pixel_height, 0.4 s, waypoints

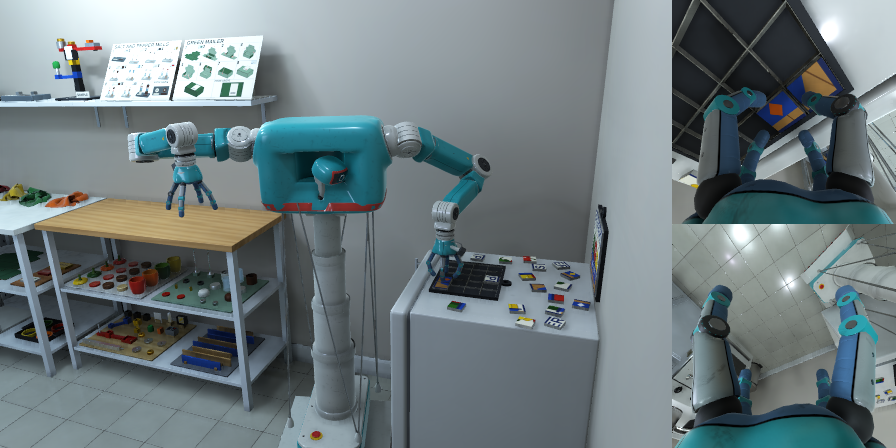R -450 422 1507, 0 100 0, 99 0 -14, 126, tips 0 -73 123, 72 0 123, 0 72 123, -72 0 123. L 331 718 1610, 0 100 -1, -34 -1 -94, 56, tips 0 34 123, 34 0 123, 0 -35 123, -35 0 123. Base. Camera 756, -1 31 95, 100 4 0

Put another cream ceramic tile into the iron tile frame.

R191206333i500500500r500500500 L448281037500438501501t500500500i500500500m500500500r500500500 B500500500
